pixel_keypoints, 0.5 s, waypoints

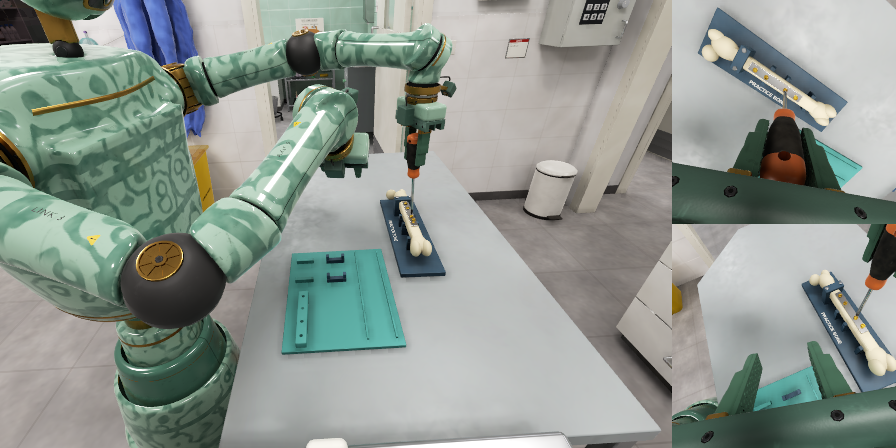R 15 -108 670, 14 21 97, 99 6 -16, 50. L 175 -149 734, 2 84 54, 38 49 -78, 33. Base. Camera 1345, -3 -84 -54

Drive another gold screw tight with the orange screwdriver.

R498379501490418501523420501 L583321506582406524574403483 B500500500
